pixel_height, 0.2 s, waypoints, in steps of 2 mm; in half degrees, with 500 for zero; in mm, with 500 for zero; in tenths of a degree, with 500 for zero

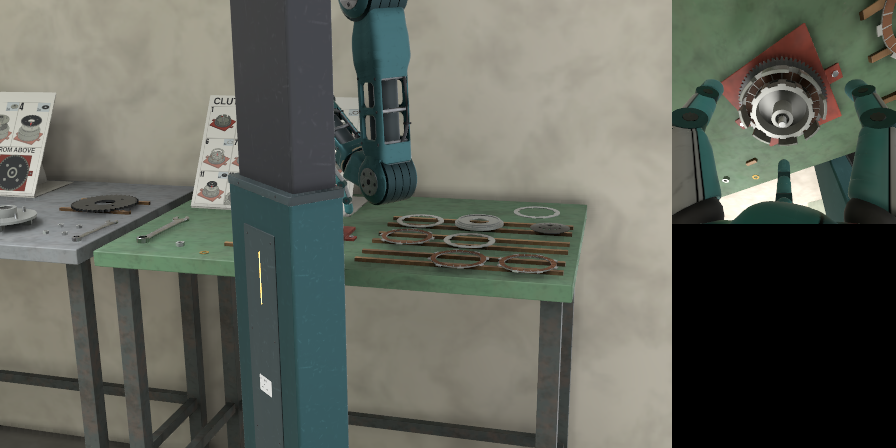R -65 482 1929, 0 100 0, 21 0 -98, 148, tips 0 -83 153, 72 42 152, -73 42 152. Base. Camera 1404, -1 26 96, 100 3 0

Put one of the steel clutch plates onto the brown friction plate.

R312204462500501500498t500505500i497498500m503498500 B500500500
